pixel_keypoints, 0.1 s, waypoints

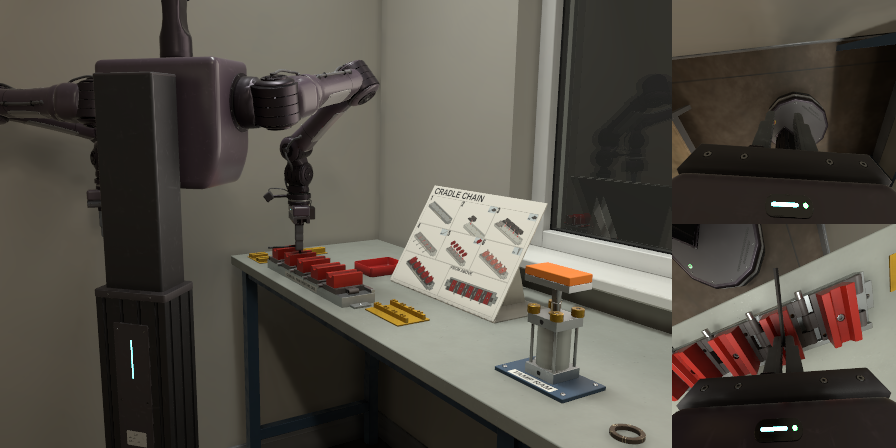R -107 62 1829, -1 98 17, -20 -17 97, 4. L -635 22 1783, 0 99 17, 95 -5 31, 26. Base. Camera 471, 0 -98 -17

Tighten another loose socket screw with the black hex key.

R462469501461531504464529498 L273447500284509500267511500 B500500500
